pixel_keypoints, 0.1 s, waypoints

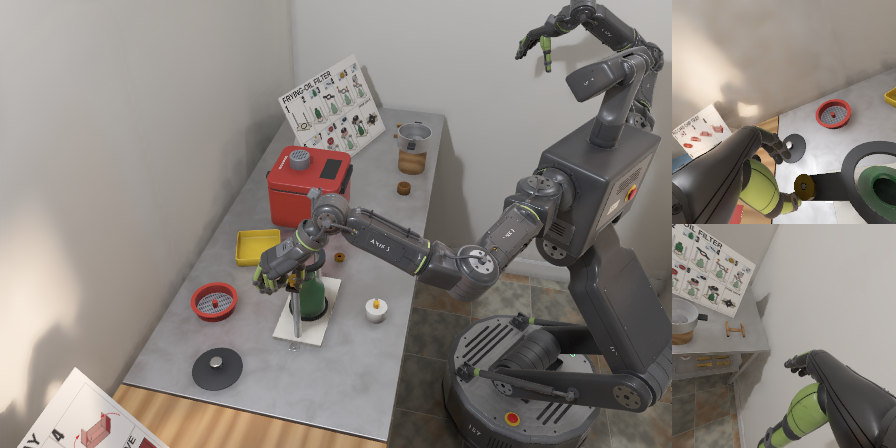R 613 -503 1682, 0 77 64, -54 -54 64, 96, tips 15 -12 123, 21 106 124, 4 106 125, -13 107 122, -28 104 102. L -116 130 1151, 0 76 65, 99 -10 12, 45, tips 13 -12 125, 24 -72 125, 6 -73 125, -10 -40 66, -21 -39 60. Base. Camera 1049, 0 -76 -65

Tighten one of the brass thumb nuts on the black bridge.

R704200500710267500681248500 L433520510450581509425585510t501489499i500499500r500500500l500500500 B500500500
